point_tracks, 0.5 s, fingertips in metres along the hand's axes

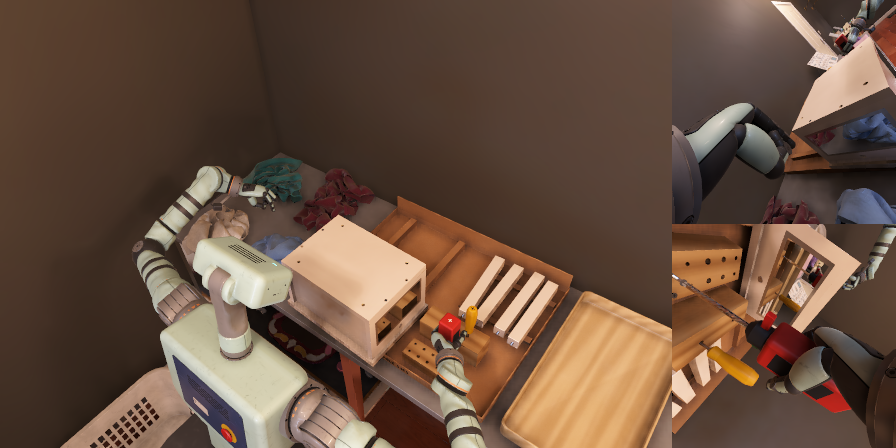R 309 273 1356, 69 -32 65, -72 -44 55, 13, tips 10 20 106, 19 51 100, 4 40 97. L -196 -47 1630, 55 64 54, -83 33 45, 0, tips 18 -37 67, 15 -40 104, 5 -37 62. Base. Camera 1373, -9 -72 -69
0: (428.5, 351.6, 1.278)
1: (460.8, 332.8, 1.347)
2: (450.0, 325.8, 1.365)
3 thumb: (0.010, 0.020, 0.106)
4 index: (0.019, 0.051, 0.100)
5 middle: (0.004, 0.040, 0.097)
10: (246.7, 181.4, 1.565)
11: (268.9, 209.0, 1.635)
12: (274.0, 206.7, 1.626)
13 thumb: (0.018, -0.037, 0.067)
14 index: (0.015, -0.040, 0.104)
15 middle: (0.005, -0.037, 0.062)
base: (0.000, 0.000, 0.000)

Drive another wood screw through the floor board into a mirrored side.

0: (422.7, 334.8, 1.250)
1: (453.8, 315.1, 1.322)
2: (447.1, 310.9, 1.333)
3 thumb: (0.012, 0.042, 0.102)
4 index: (0.016, 0.029, 0.089)
5 middle: (0.004, 0.027, 0.088)
10: (246.6, 181.4, 1.565)
11: (268.8, 209.0, 1.635)
12: (273.9, 206.8, 1.626)
14 index: (0.015, -0.039, 0.105)
15 middle: (0.004, -0.036, 0.062)
